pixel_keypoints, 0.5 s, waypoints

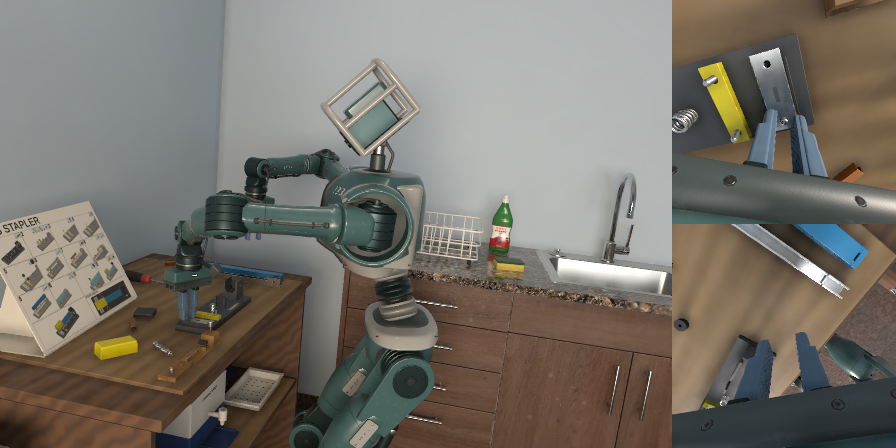R -254 36 1786, -9 98 19, 84 -2 53, 25. L -375 226 1468, -8 98 19, -65 9 -75, 16. Base. Camera 577, 9 -98 -19

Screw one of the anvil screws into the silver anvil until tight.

R419459500 L353564500352635498350628502 B500500500
